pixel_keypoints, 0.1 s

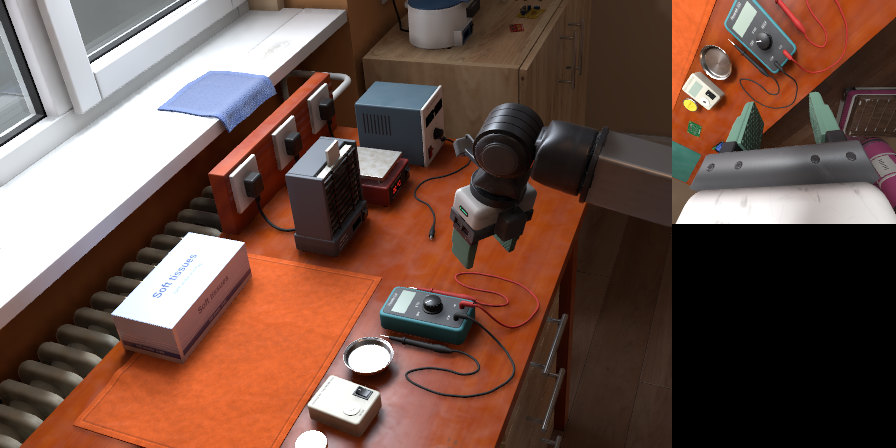R 202 29 1069, -3 70 71, 88 -32 34, 58. Camera 835, -13 -82 -56

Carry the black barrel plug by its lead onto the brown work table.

R654414549616516549657491548
